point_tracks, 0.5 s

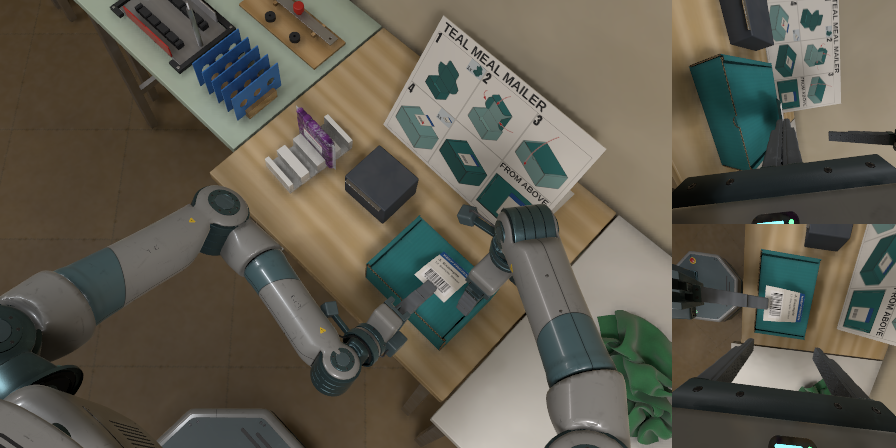R 266 107 1135, 1 37 93, 73 -64 25, 110. L 171 123 1211, 66 -44 60, 28 -60 -75, 0. Base. Camera 1333, -1 -37 -93
0: (502.2, 262.1, 1.024)
1: (461.3, 308.6, 1.119)
2: (510.6, 259.6, 1.152)
10: (386.7, 323.1, 1.139)
11: (428.3, 286.0, 1.203)
12: (424.1, 291.6, 1.219)
base: (0.000, 0.000, 0.000)

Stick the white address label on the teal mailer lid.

0: (502.1, 262.1, 1.024)
1: (461.2, 308.7, 1.119)
2: (510.5, 259.6, 1.151)
10: (382.2, 332.6, 1.179)
11: (422.6, 296.0, 1.244)
12: (418.6, 301.5, 1.259)
